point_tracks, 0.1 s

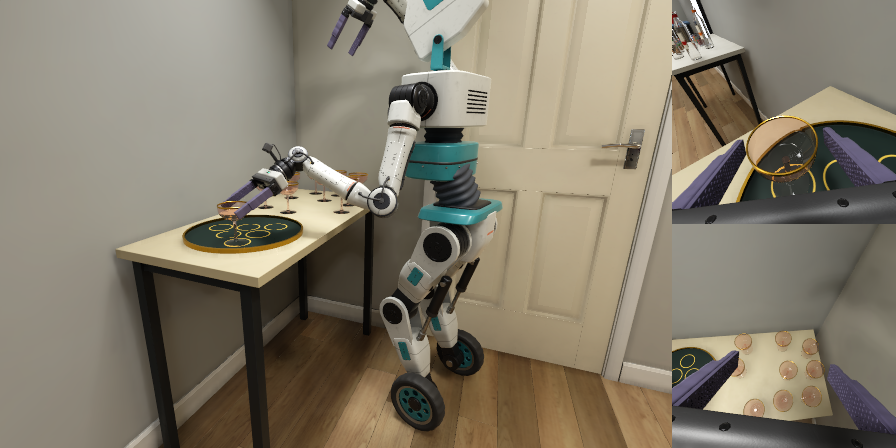R 23 -681 1394, -49 68 54, 60 -19 78, 128. L -300 -43 1042, -71 62 -33, -57 -22 79, 112. Base. Camera 1114, 0 -96 -28
0: (357.2, 16.6, 1.329)
1: (329.3, 43.5, 1.336)
2: (351.8, 50.9, 1.452)
10: (263.5, 183.9, 1.082)
11: (224.0, 204.0, 1.094)
12: (239.7, 212.8, 0.990)
base: (0.000, 0.000, 0.000)

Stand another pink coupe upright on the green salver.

0: (357.2, 16.6, 1.329)
1: (329.3, 43.5, 1.336)
2: (351.7, 50.9, 1.451)
10: (263.4, 181.6, 1.080)
11: (223.9, 201.8, 1.092)
12: (239.6, 210.4, 0.988)
